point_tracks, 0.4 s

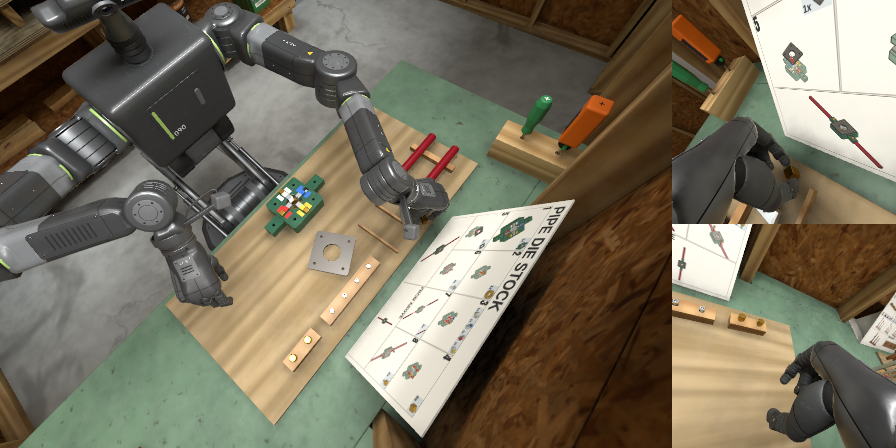R -224 130 641, 11 40 91, 34 85 -41, 20, tips 15 22 124, 15 71 125, 7 43 74, -10 40 66, -21 39 60. L 215 -15 756, 10 40 91, -96 27 -1, 9, tips 15 -29 124, 16 -62 125, 6 -44 74, -10 -40 66, -22 -39 59. Base. Camera 742, -10 -40 -91
0: (194.8, 271.8, 0.532)
1: (223.1, 277.9, 0.650)
2: (227.1, 296.3, 0.633)
3: (0.015, 0.022, 0.124)
4: (0.015, 0.071, 0.125)
5: (0.007, 0.043, 0.074)
6: (-0.010, 0.040, 0.066)
7: (-0.021, 0.039, 0.060)
10: (433.7, 192.2, 0.647)
11: (418.9, 218.3, 0.756)
12: (430.4, 215.2, 0.756)
13: (0.015, -0.029, 0.124)
14: (0.016, -0.062, 0.125)
15: (0.006, -0.044, 0.074)
16: (-0.010, -0.040, 0.066)
17: (-0.022, -0.039, 0.059)
base: (0.000, 0.000, 0.000)

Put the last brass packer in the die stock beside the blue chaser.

0: (194.7, 271.8, 0.532)
1: (223.1, 277.8, 0.650)
2: (227.0, 296.4, 0.633)
4: (0.015, 0.072, 0.125)
5: (0.006, 0.043, 0.075)
6: (-0.010, 0.040, 0.065)
10: (433.3, 192.7, 0.650)
11: (420.4, 218.2, 0.759)
12: (428.4, 216.0, 0.759)
13: (0.015, -0.036, 0.124)
14: (0.017, -0.054, 0.126)
